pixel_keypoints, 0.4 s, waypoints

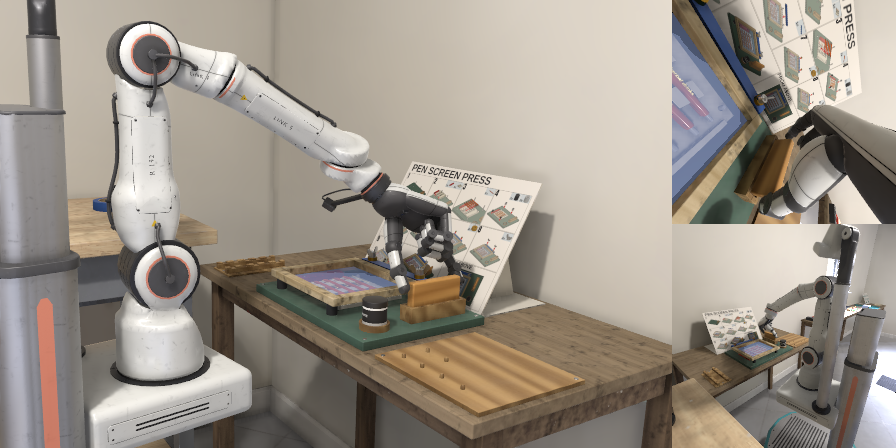R 183 106 1388, 26 93 -27, 83 -8 56, 81, tips 22 -2 176, 21 136 178, 9 64 89, -14 61 79, -31 59 72. Base. Camera 455, 3 -98 -20

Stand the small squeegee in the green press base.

R575495500570585497615575503t500489500i500510499m500499508r500498505l501496505 B500500500
